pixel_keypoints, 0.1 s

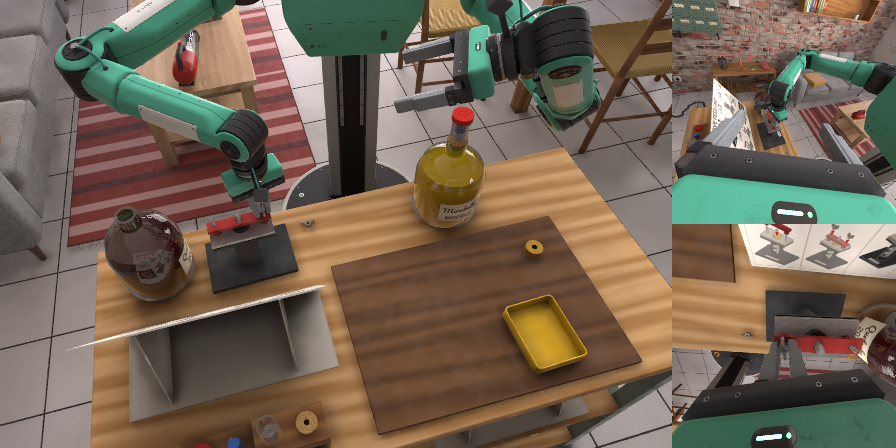R -158 -32 1025, 3 59 80, -87 41 -27, 14. L 106 -215 721, -91 11 41, 18 -78 60, 110. Base. Camera 975, -4 -59 -81

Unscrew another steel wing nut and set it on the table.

R415418500428471501423481500 L653253500574246500566324500 B500500500
